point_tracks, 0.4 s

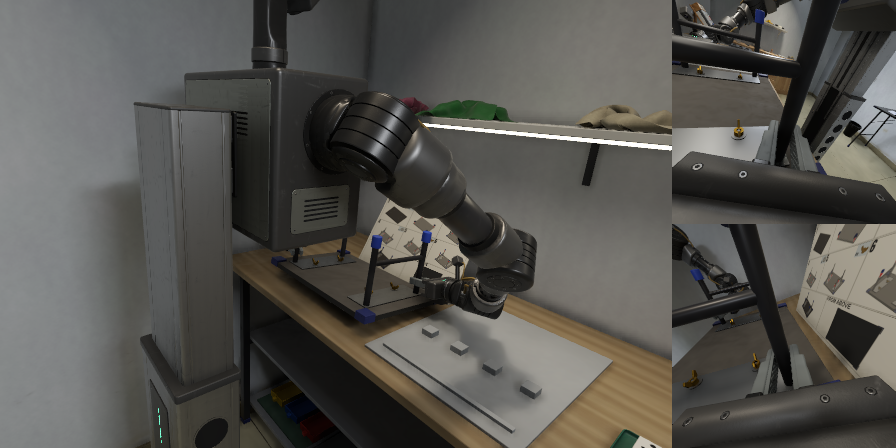R 246 172 1200, -56 -10 83, 83 -1 56, 17. L -131 91 1315, 29 44 -85, -94 -5 -35, 17. Base. Camera 573, 6 -96 -29
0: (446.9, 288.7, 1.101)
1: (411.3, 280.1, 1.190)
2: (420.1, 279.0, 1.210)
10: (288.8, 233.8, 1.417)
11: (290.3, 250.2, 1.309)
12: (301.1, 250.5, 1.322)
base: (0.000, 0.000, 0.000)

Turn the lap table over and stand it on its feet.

0: (449.4, 282.3, 1.085)
1: (413.8, 273.7, 1.174)
2: (418.0, 274.6, 1.186)
10: (291.0, 217.7, 1.394)
11: (294.8, 229.1, 1.283)
12: (300.6, 230.8, 1.291)
